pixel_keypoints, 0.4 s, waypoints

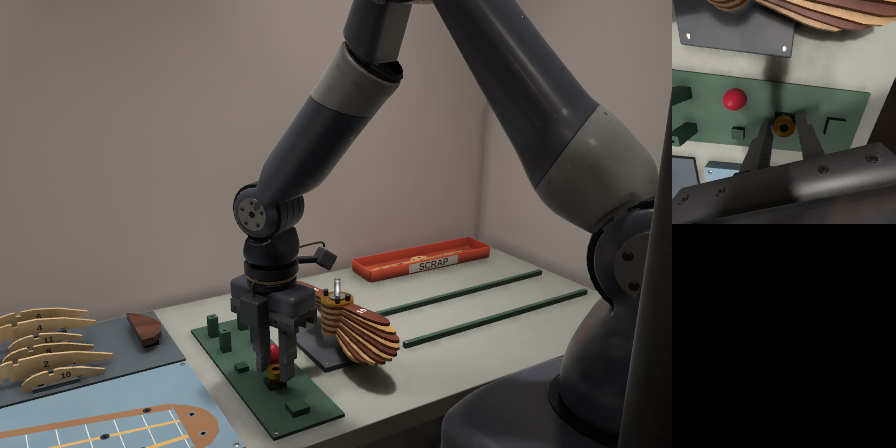R -82 191 857, 0 95 31, 80 18 -57, 32. Base. Camera 476, 0 -95 -30

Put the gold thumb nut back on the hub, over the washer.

R436583498428699494450713503 B500500500
